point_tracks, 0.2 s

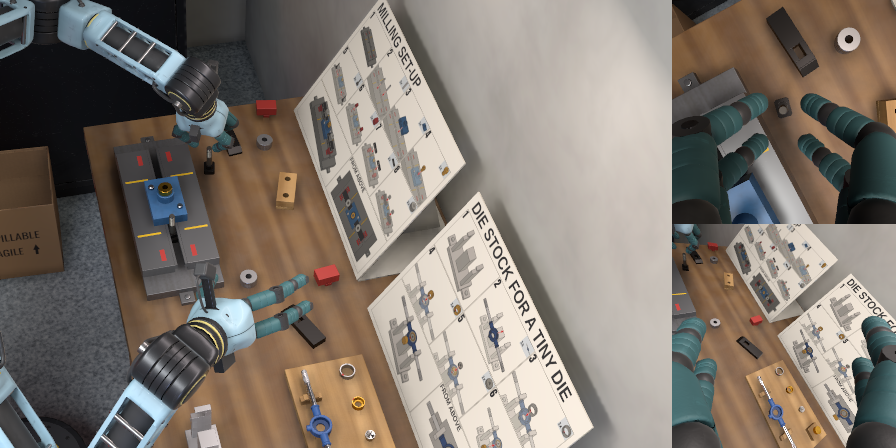R -104 91 1467, 38 -34 86, 91 0 -41, 112, tips 19 -66 131, 19 66 131, -19 66 131, -19 -66 131. L -225 -157 1969, 0 28 96, 98 21 -6, 23, tips 19 20 131, 19 -20 131, -19 -21 131, -19 20 131. Base. Camera 2387, 8 -64 -76
0: (211.8, 332.1, 1.364)
1: (211.9, 291.7, 1.494)
2: (300.8, 294.0, 1.440)
3: (0.019, -0.066, 0.131)
4: (0.019, 0.066, 0.131)
5: (-0.019, 0.066, 0.131)
6: (-0.019, -0.066, 0.131)
10: (199.2, 108.2, 1.854)
11: (219.0, 136.4, 1.968)
12: (195.2, 131.5, 1.970)
13: (0.019, 0.020, 0.131)
14: (0.019, -0.020, 0.131)
15: (-0.019, -0.021, 0.131)
16: (-0.019, 0.020, 0.131)
base: (0.000, 0.000, 0.000)

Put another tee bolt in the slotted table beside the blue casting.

0: (211.6, 332.0, 1.364)
1: (211.7, 291.6, 1.494)
2: (300.6, 293.9, 1.440)
10: (199.7, 110.5, 1.863)
11: (219.7, 137.9, 1.978)
12: (195.9, 133.2, 1.980)
